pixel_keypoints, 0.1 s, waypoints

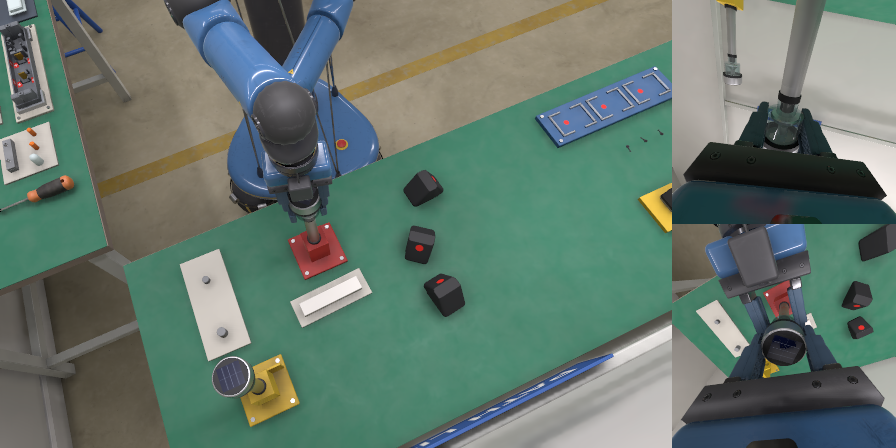R -52 -43 753, 4 41 91, 99 -17 3, 54. L -49 -24 782, 25 88 -40, 97 -24 6, 43. Base. Camera 920, -5 -40 -91

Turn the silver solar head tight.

R459402501449453508487466493 L456393500486472500456483500 B500500500
